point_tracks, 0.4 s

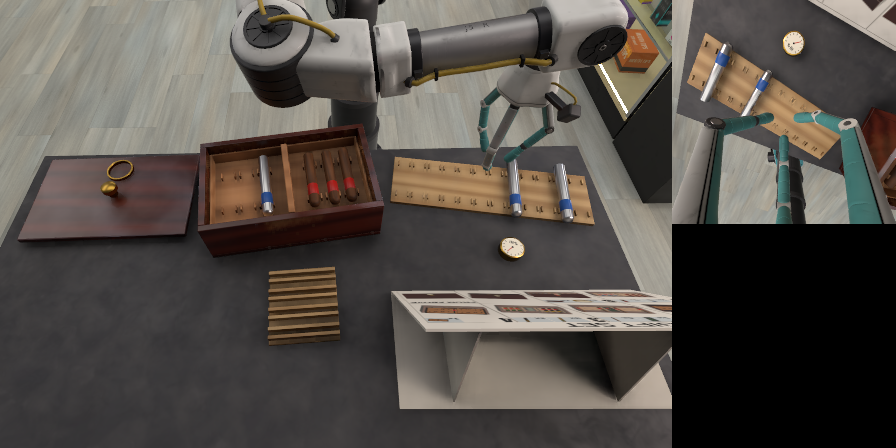R 287 -123 732, 2 52 85, -99 -7 7, 35, tips 0 -24 200, 20 12 199, -20 12 199. Base. Camera 1541, -2 -53 -85
0: (517.4, 103.7, 0.630)
1: (508.9, 156.0, 0.730)
2: (477.9, 154.2, 0.734)
3: (0.000, -0.024, 0.200)
4: (0.020, 0.012, 0.199)
5: (-0.020, 0.012, 0.199)
base: (0.000, 0.000, 0.000)

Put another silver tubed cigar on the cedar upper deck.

0: (545.9, 125.9, 0.677)
1: (534.6, 173.1, 0.775)
2: (505.2, 170.2, 0.781)
3: (0.000, -0.025, 0.200)
